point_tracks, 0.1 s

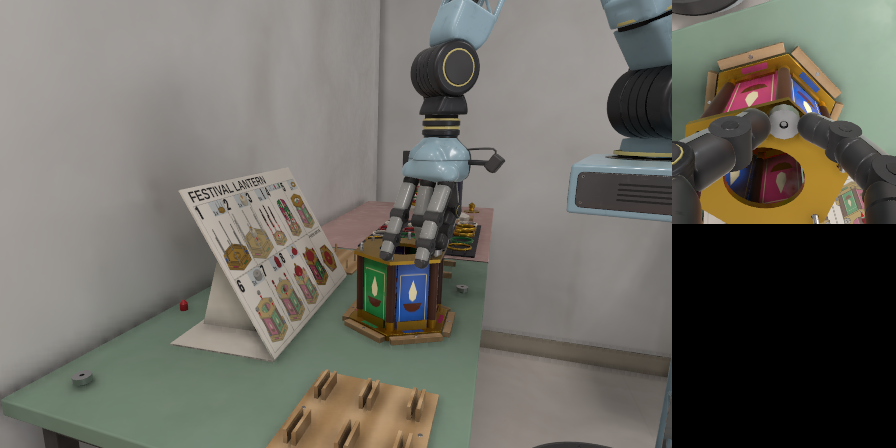R 169 30 744, 0 98 21, -62 17 -76, 19, tips 0 -22 175, 30 104 172, 0 20 178, -30 106 172. Camera 357, 0 -98 -21
0: (437.6, 170.0, 0.718)
1: (438.9, 238.2, 0.759)
2: (428.6, 242.7, 0.729)
3: (0.000, -0.022, 0.175)
4: (0.030, 0.104, 0.172)
5: (0.000, 0.020, 0.178)
6: (-0.030, 0.106, 0.172)

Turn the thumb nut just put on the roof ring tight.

0: (436.9, 169.9, 0.719)
1: (438.8, 239.4, 0.750)
2: (427.7, 240.9, 0.740)
3: (0.000, -0.017, 0.173)
4: (0.030, 0.100, 0.174)
5: (0.000, 0.008, 0.173)
6: (-0.030, 0.108, 0.171)
